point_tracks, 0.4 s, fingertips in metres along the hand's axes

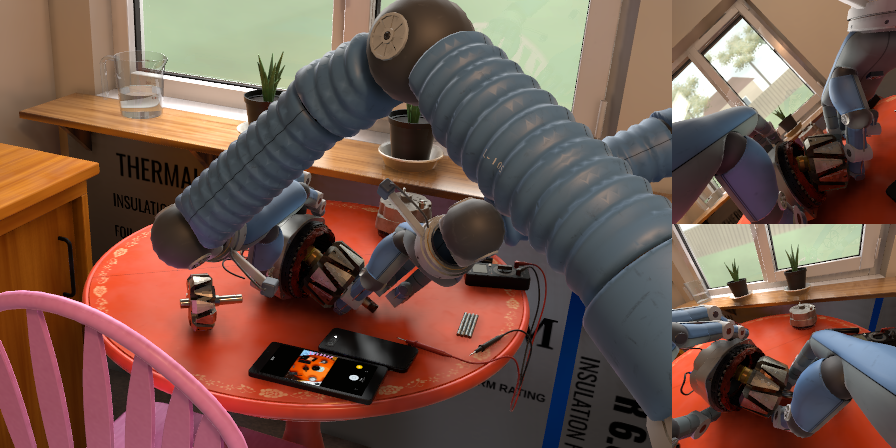R 27 114 1363, -66 60 44, 34 -29 90, 14, tips 26 47 198, 29 103 200, 11 70 119, -18 65 106. L -77 39 1369, 11 47 88, -44 81 -38, 128, tips 27 -3 197, 36 -161 199, 6 -152 200, -22 -148 193. Camera 671, 5 -92 -39
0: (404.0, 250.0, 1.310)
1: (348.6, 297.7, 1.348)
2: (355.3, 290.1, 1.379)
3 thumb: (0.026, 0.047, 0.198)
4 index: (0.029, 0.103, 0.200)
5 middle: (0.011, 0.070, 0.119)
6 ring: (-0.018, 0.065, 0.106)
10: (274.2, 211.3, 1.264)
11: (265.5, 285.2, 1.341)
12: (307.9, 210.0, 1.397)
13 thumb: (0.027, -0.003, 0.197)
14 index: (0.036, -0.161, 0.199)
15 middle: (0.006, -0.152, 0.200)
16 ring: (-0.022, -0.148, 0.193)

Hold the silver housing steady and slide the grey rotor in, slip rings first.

0: (404.1, 250.3, 1.317)
1: (350.2, 296.5, 1.360)
2: (354.5, 291.5, 1.380)
3 thumb: (0.027, 0.054, 0.198)
4 index: (0.029, 0.093, 0.200)
5 middle: (0.011, 0.070, 0.120)
6 ring: (-0.018, 0.065, 0.107)
10: (274.9, 211.8, 1.265)
11: (268.2, 281.8, 1.345)
12: (306.6, 214.3, 1.395)
13 thumb: (0.028, -0.009, 0.199)
14 index: (0.037, -0.158, 0.200)
15 middle: (0.007, -0.147, 0.199)
16 ring: (-0.022, -0.149, 0.193)
